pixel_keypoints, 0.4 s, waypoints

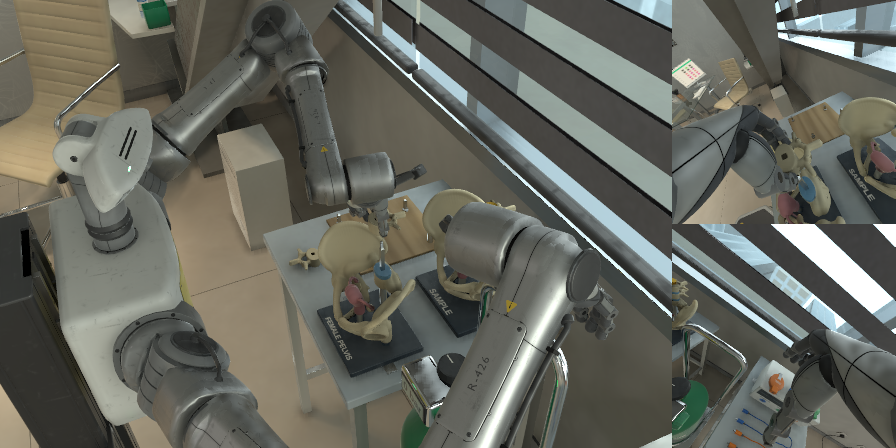R 263 137 832, 6 77 64, 93 -28 25, 104, tips 9 -10 133, 25 112 135, 7 113 135, -11 113 131. L 81 -4 1298, 27 68 68, 41 56 -72, 40, tips 14 -24 134, 26 -79 135, 7 -80 135, -11 -47 60. Base. Camera 1117, -7 -77 -64

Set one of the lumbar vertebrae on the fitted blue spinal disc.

R722557501 L527441499548517501539498493t501483496i499509498m500509498r500500500 B500500500
